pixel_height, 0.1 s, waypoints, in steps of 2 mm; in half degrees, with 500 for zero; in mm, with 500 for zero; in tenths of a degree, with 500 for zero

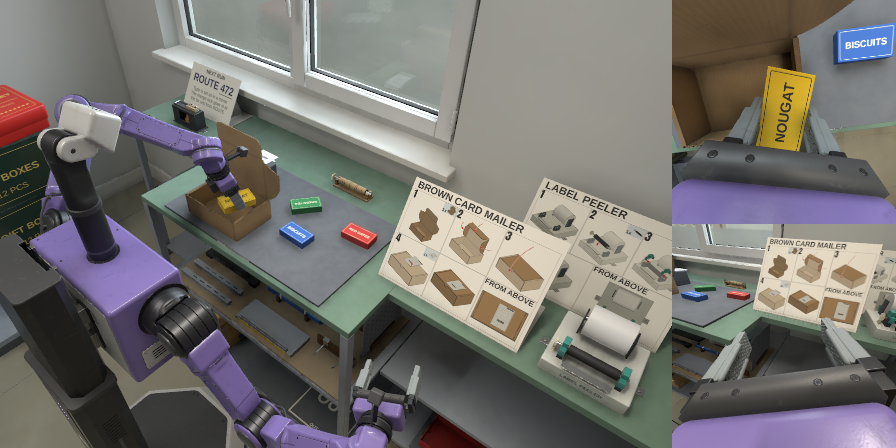R 132 901 588, 34 7 94, 92 -26 -31, 94. L -286 898 1170, 22 94 25, 53 10 -84, 54. Base. Camera 1830, 1 65 76, 100 -1 0

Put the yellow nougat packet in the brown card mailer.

R392370465500500500500 L219184466495470493490
